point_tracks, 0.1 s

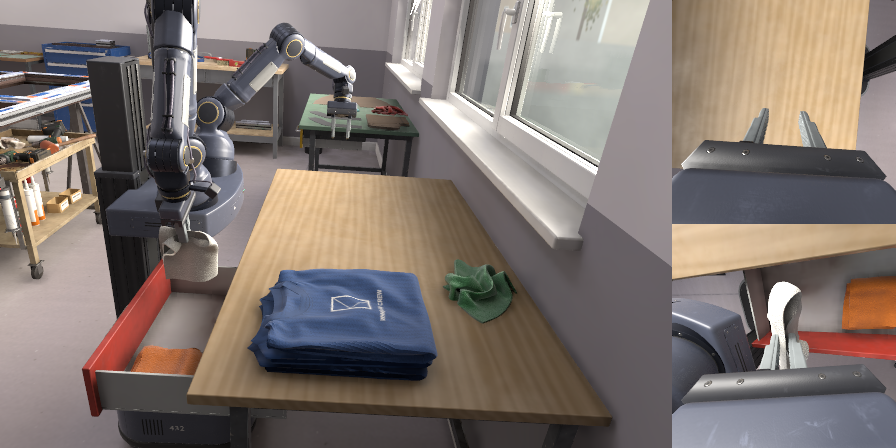R -360 25 1103, -6 75 66, -3 66 -75, 12. L 16 -334 1741, -6 100 -1, -100 -6 -2, 43. Base. Camera 1421, 7 -91 -41
0: (175.2, 193.7, 1.024)
1: (185.4, 229.1, 1.115)
2: (181.7, 238.2, 1.091)
10: (341.4, 102.3, 1.742)
11: (331.0, 133.5, 1.741)
12: (347.7, 134.6, 1.742)
base: (0.000, 0.000, 0.000)

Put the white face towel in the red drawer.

0: (175.7, 203.6, 1.039)
1: (185.5, 237.9, 1.130)
2: (182.3, 245.7, 1.109)
10: (341.4, 102.3, 1.742)
11: (331.0, 133.6, 1.741)
12: (347.8, 134.7, 1.742)
